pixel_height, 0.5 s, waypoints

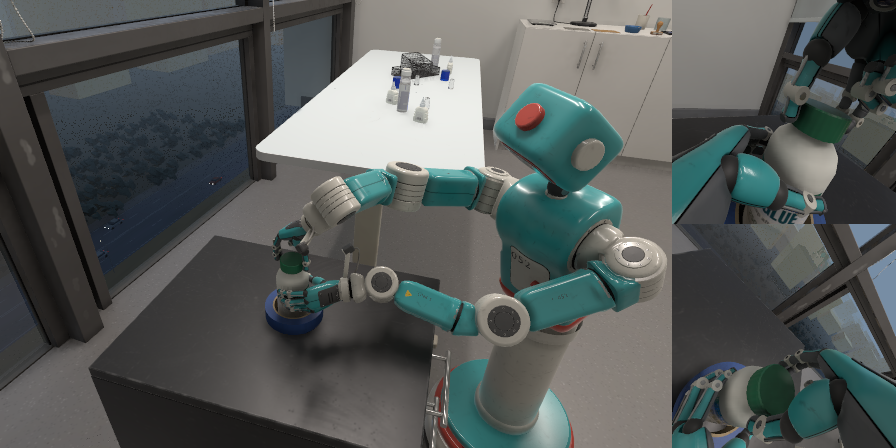R -62 460 605, -1 100 0, -84 0 54, 49, tips 10 1 82, 16 60 83, 4 59 83, -7 27 41, -15 26 37. L -61 514 601, -78 24 58, 60 0 80, 53, tips 12 3 83, 14 -59 83, 3 -60 83, -8 -59 80, -19 -57 73. Camera 591, 2 53 85, 100 -4 0

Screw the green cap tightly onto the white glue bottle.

R291260130500403500498t500501500i500500500m500500500r500500501l501499503 L292284076500500500485t499461495i500521497m500512498r500506500l500500500
